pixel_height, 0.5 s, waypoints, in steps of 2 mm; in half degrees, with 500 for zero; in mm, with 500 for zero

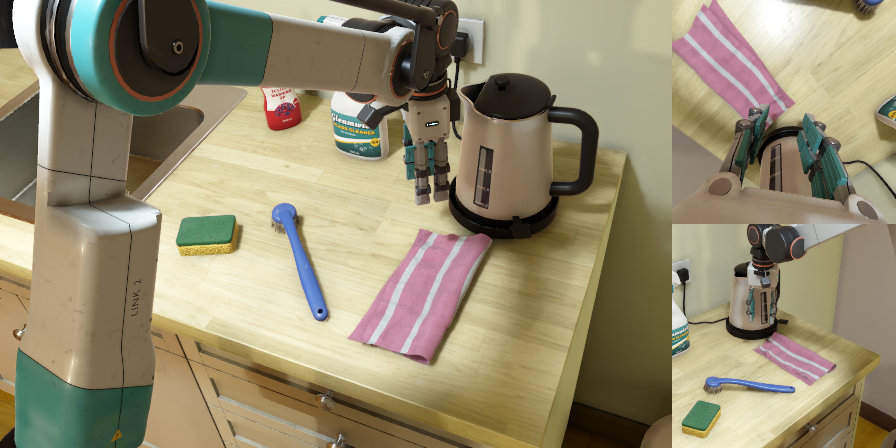R 61 679 809, 0 100 0, -15 0 99, 50. Camera 1722, -8 68 73, 99 11 0

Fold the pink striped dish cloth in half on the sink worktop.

R429228467500490500492
